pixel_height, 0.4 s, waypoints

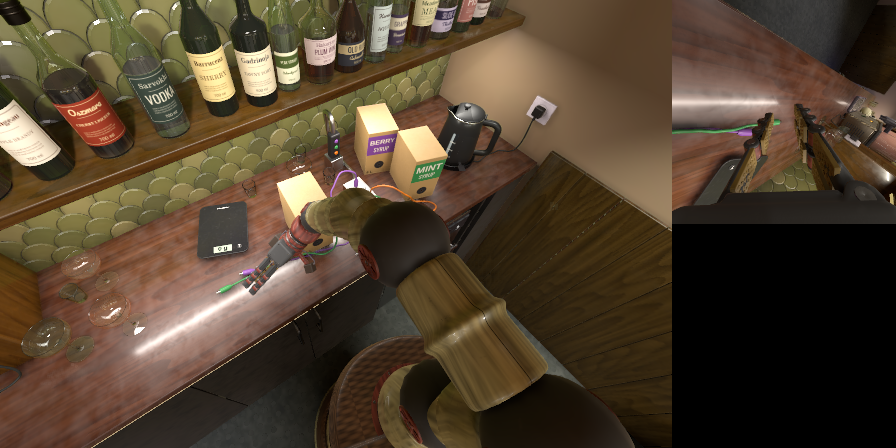R -225 822 360, -64 69 -33, -32 -63 -70, 33. Base. Camera 921, 0 83 56, 100 0 0

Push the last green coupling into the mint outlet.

R232282088534454491500 B500500500
